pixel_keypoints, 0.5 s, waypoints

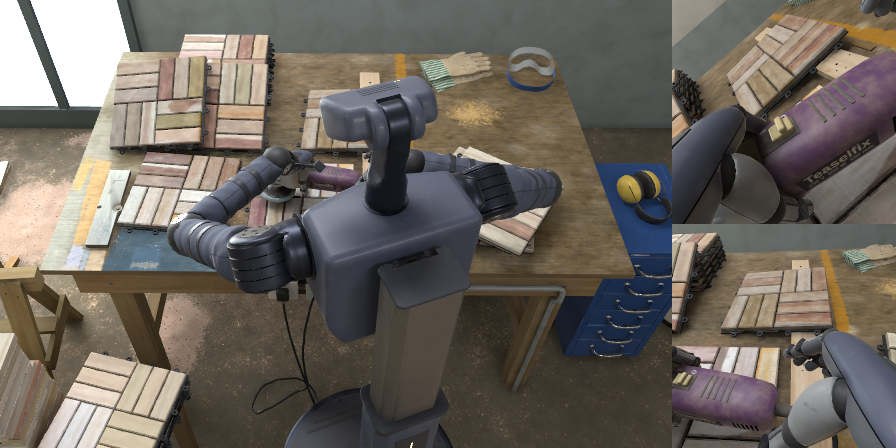R 75 -143 1746, -60 42 68, 26 -70 67, 96, tips 15 -9 124, 21 103 125, 4 103 125, -13 104 121, -27 99 105. L -78 -119 1824, 13 60 79, -26 79 -56, 43, tips 18 -10 126, 19 -71 124, 4 -65 125, -12 -68 122, -28 -77 109. Base. Camera 1380, 1 -66 -75

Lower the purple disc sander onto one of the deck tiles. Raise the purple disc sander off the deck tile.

R542412535509463536518424531t500501501i500499501m500499500r500499500l499502498 L462399506468451509472432504t497475498i501513497m501507497r500504499l500504501 B500500500
